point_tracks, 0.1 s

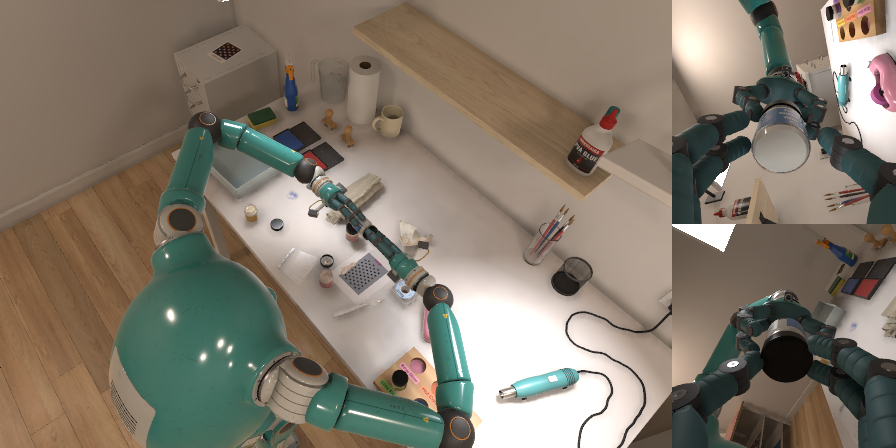R 95 29 1250, -63 -64 43, 38 23 90, 33, tips 0 -25 144, 12 25 146, -12 25 146. L 64 0 1274, 63 65 -42, 23 36 90, 54, tips 0 36 145, 12 -35 146, -12 -35 146. Base. Camera 1305, 3 -57 -82
0: (403.8, 265.7, 1.198)
1: (368.4, 232.1, 1.226)
2: (374.7, 236.4, 1.273)
3: (0.000, -0.025, 0.144)
4: (0.012, 0.025, 0.146)
5: (-0.012, 0.025, 0.146)
10: (330.6, 194.9, 1.325)
11: (361.8, 228.0, 1.307)
12: (356.5, 218.0, 1.241)
13: (0.000, 0.036, 0.145)
14: (0.012, -0.035, 0.146)
15: (-0.012, -0.035, 0.146)
base: (0.000, 0.000, 0.000)

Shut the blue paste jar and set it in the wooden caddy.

0: (403.7, 265.7, 1.198)
1: (369.3, 232.7, 1.232)
2: (373.8, 235.8, 1.267)
3: (0.000, 0.006, 0.130)
4: (0.012, 0.001, 0.138)
5: (-0.012, -0.002, 0.136)
10: (330.6, 194.9, 1.325)
11: (361.4, 227.5, 1.304)
12: (356.7, 218.5, 1.244)
13: (0.000, 0.031, 0.145)
14: (0.012, -0.031, 0.146)
15: (-0.012, -0.030, 0.146)
